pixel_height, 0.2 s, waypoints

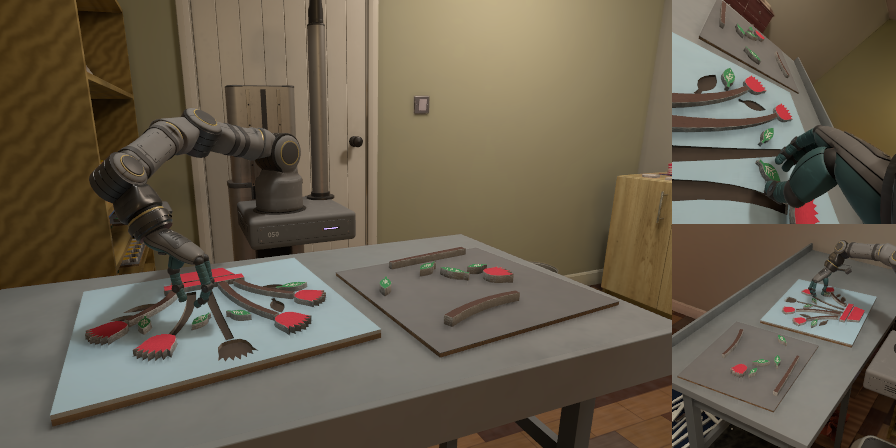R -235 271 623, 0 100 0, 94 0 -35, 23, tips 12 22 104, 17 57 106, 3 57 105. Base. Camera 329, 0 24 97, 100 2 0

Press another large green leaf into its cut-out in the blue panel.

R191295059500500500501t500500500i500501500m500500500 B500500500
